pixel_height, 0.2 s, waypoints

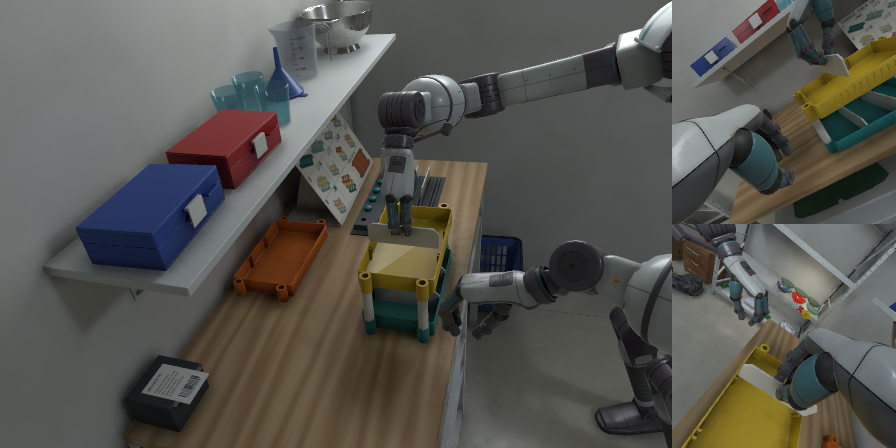R 73 650 940, -2 100 -1, -31 -2 -95, 0, tips 21 49 153, 34 68 154, 10 67 155. L 168 732 701, -27 96 7, 92 28 -27, 21, tips 21 -38 153, 33 -78 154, 9 -79 155. Base. Camera 883, -6 55 83, 99 12 0

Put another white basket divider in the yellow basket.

R402227228499500500500t502519493i498492497m498488494 L467325152501500501501t500500500i500500500m500500500 B500500500
